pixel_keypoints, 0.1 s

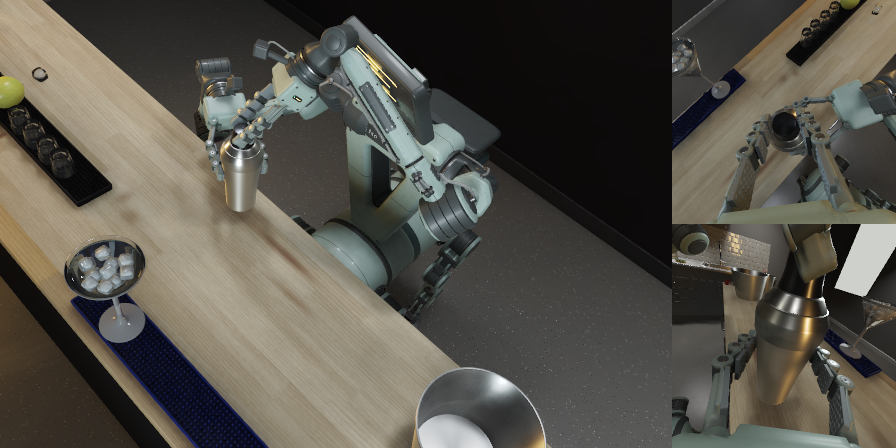R -185 -110 1150, 30 88 -37, -93 18 -31, 72. L -169 -173 1066, -72 50 48, -17 -80 58, 36. Camera 998, 14 -61 -78

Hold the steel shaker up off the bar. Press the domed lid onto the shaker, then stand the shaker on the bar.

R391334495425402490384411493 L448304510405359502406371522
